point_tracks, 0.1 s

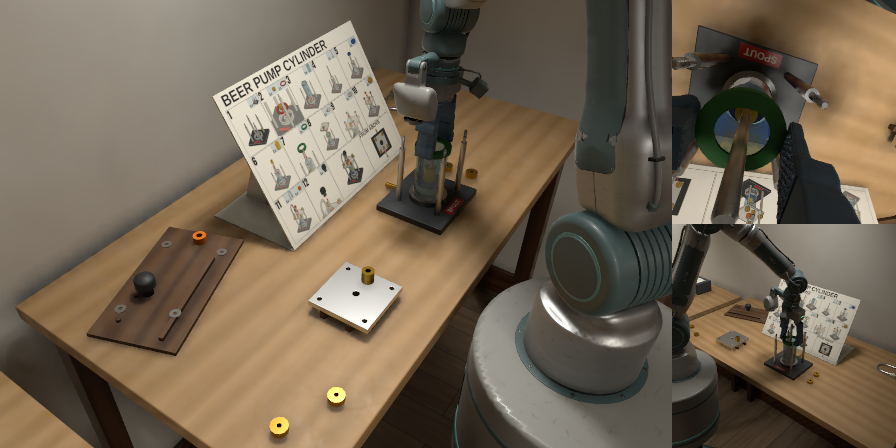R 162 -133 1061, -7 85 52, -56 40 -73, 66. Base. Camera 695, 0 -78 -62
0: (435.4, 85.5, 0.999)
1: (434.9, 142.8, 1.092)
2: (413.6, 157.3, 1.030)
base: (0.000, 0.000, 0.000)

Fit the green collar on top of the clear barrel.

0: (435.6, 85.8, 0.999)
1: (437.0, 141.9, 1.098)
2: (412.0, 159.0, 1.025)
